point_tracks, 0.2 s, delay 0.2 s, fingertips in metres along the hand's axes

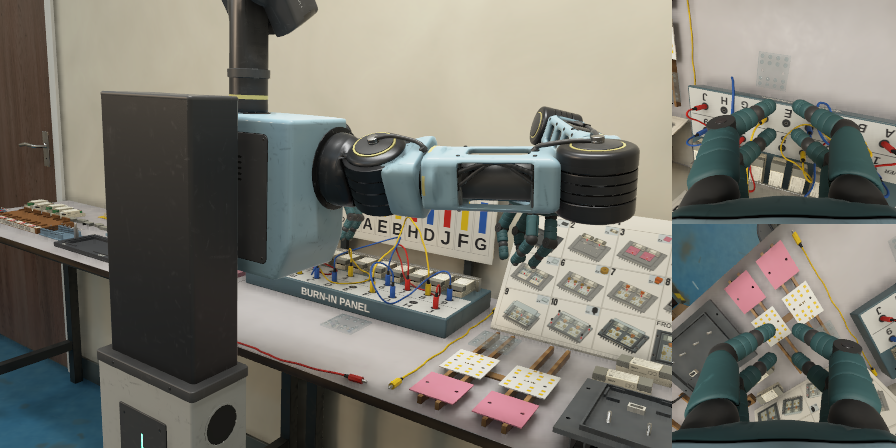R 314 55 1052, -23 96 14, -33 -22 92, 16, tips 19 -16 131, 19 16 131, -19 17 131, -19 -16 131. L 7 23 1386, 1 100 -5, -88 3 47, 16, tips 19 16 131, 19 -16 131, -19 -17 131, -19 16 131. Base. Camera 504, 3 -98 -22
0: (537.8, 187.2, 1.035)
1: (524.6, 257.8, 1.036)
2: (512.0, 252.3, 1.069)
3 thumb: (0.019, -0.016, 0.131)
4 index: (0.019, 0.016, 0.131)
5 middle: (-0.019, 0.017, 0.131)
6 ring: (-0.019, -0.016, 0.131)
10: (337.4, 180.5, 1.392)
11: (331.0, 233.5, 1.394)
12: (345.0, 233.1, 1.377)
13 thumb: (0.019, 0.016, 0.131)
14 index: (0.019, -0.016, 0.131)
15 middle: (-0.019, -0.017, 0.131)
16 ring: (-0.019, 0.016, 0.131)
base: (0.000, 0.000, 0.000)

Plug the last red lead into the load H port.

0: (537.7, 187.1, 1.035)
1: (524.6, 257.7, 1.036)
2: (511.9, 252.2, 1.069)
10: (331.1, 201.9, 1.330)
11: (324.9, 252.1, 1.272)
12: (342.0, 250.3, 1.269)
